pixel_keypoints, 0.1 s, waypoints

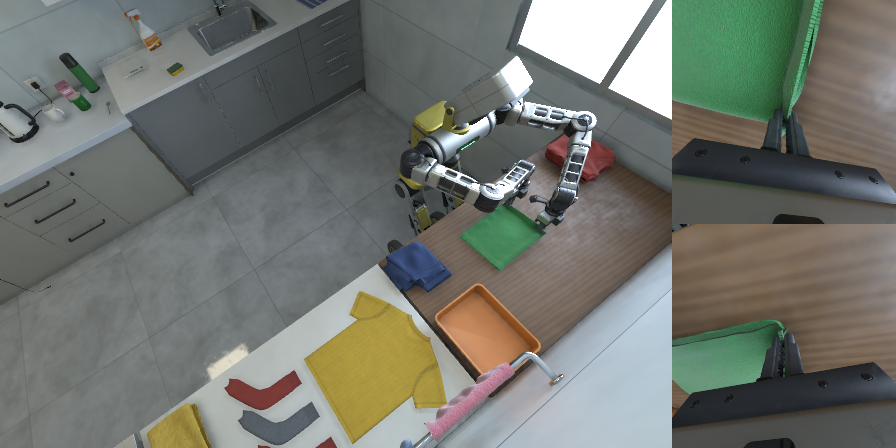R 779 -92 1464, 12 62 78, 83 -49 26, 4. L 873 20 1386, 9 60 80, 83 -49 27, 8. Base. Camera 1345, -14 -50 -86

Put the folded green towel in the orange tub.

R679437490670466491671464489 L716478486704503486702506488 B500500500
